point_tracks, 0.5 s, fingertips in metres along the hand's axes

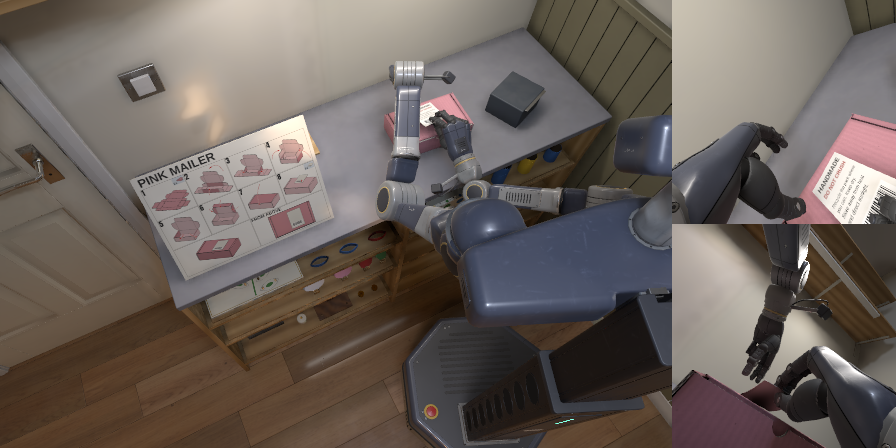R 277 -288 1310, -33 -63 70, -16 -70 -70, 0, tips 15 41 124, 23 52 125, 7 53 125, -10 43 56, -22 42 51. L 204 -375 1341, 5 38 92, -6 92 -38, 73, tips 15 -3 125, 23 -90 126, 6 -91 125, -10 -40 66, -22 -39 60. Base. Camera 1961, -4 -47 -88
0: (456.4, 141.7, 1.226)
1: (434.4, 122.8, 1.317)
2: (434.4, 116.7, 1.303)
3 thumb: (0.015, 0.041, 0.124)
4 index: (0.023, 0.052, 0.125)
5 middle: (0.007, 0.053, 0.125)
6 ring: (-0.010, 0.043, 0.056)
7 little: (-0.022, 0.042, 0.051)
10: (410.4, 62.1, 1.230)
11: (406.3, 104.8, 1.323)
12: (406.5, 78.1, 1.358)
13 thumb: (0.015, -0.003, 0.125)
14 index: (0.023, -0.090, 0.126)
15 middle: (0.006, -0.091, 0.125)
16 ring: (-0.010, -0.040, 0.066)
17 little: (-0.022, -0.039, 0.060)
base: (0.000, 0.000, 0.000)

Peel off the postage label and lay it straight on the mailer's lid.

0: (456.2, 145.8, 1.235)
1: (434.4, 126.8, 1.326)
2: (434.3, 120.8, 1.312)
3 thumb: (0.017, 0.053, 0.119)
4 index: (0.022, 0.044, 0.122)
5 middle: (0.006, 0.047, 0.122)
7 little: (-0.021, 0.041, 0.051)
10: (410.3, 62.1, 1.230)
11: (406.3, 104.9, 1.323)
12: (406.4, 78.2, 1.358)
13 thumb: (0.015, -0.002, 0.124)
14 index: (0.023, -0.091, 0.126)
